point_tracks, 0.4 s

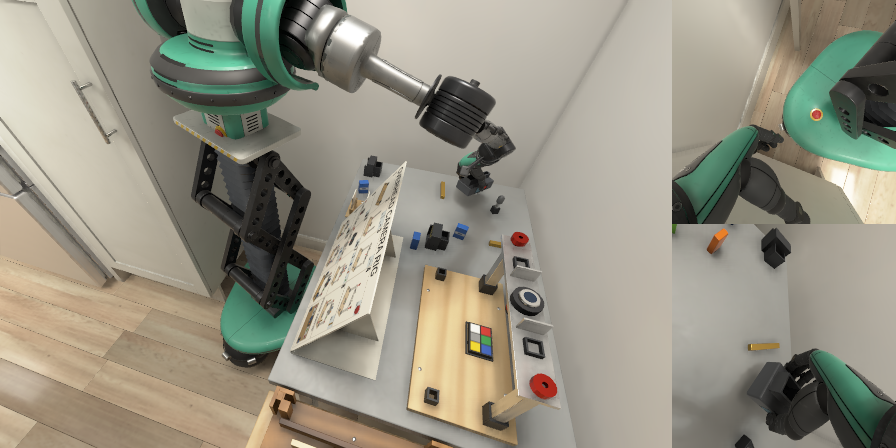R 442 -132 980, 43 60 67, -43 -52 74, 52, tips 16 15 124, 21 81 125, 4 81 126, -13 80 121, -27 78 109. L -409 -28 1363, -48 85 22, -63 -16 -76, 96, tips 15 12 123, 21 -106 124, 4 -106 125, -13 -107 122, -28 -104 102. Base. Camera 1484, 3 -70 -72
0: (467.1, 153.7, 0.900)
1: (481.1, 186.7, 0.954)
2: (464.1, 177.4, 1.007)
3: (0.016, 0.015, 0.124)
4: (0.021, 0.081, 0.125)
5: (0.004, 0.081, 0.126)
6: (-0.013, 0.080, 0.121)
7: (-0.027, 0.078, 0.109)
10: (254.7, 193.3, 1.337)
11: (231.9, 214.4, 1.319)
12: (254.3, 218.9, 1.407)
13: (0.015, 0.012, 0.123)
14: (0.021, -0.106, 0.124)
15: (0.004, -0.106, 0.125)
16: (-0.013, -0.107, 0.122)
17: (-0.028, -0.104, 0.102)
base: (0.000, 0.000, 0.000)

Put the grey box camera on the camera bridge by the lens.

0: (476.8, 141.6, 0.817)
1: (488.3, 181.3, 0.864)
2: (478.0, 172.4, 0.909)
3: (0.016, 0.046, 0.116)
4: (0.020, 0.063, 0.122)
5: (0.004, 0.071, 0.124)
6: (-0.012, 0.076, 0.121)
10: (254.7, 193.3, 1.337)
11: (231.9, 214.4, 1.319)
12: (254.2, 218.9, 1.407)
